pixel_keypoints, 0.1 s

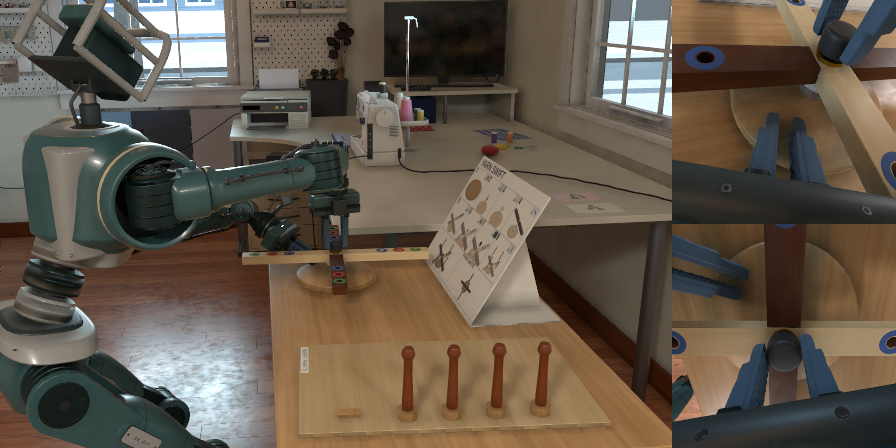R -1 43 1708, 3 96 28, 96 -11 26, 31. L -57 84 1775, 82 56 -14, -34 26 -90, 12. Base. Camera 625, -1 -96 -29

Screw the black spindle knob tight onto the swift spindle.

R497452500494525505503526494 L437512500473557499478550502 B500500500
